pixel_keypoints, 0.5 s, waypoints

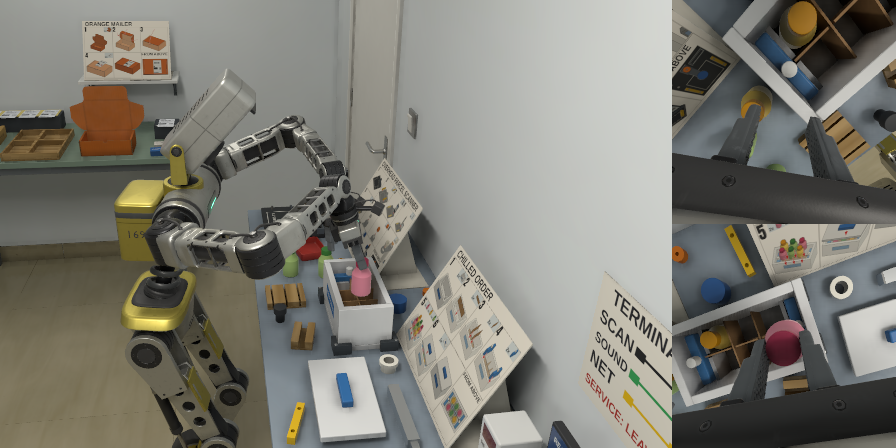R 64 91 1607, 32 85 42, 4 43 -90, 31. L 7 56 1833, 8 94 33, -74 28 -61, 46. Base. Camera 1019, 3 -90 -44

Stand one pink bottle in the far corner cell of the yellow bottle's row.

R521485516534541510535547527 L473455561460512565481517536
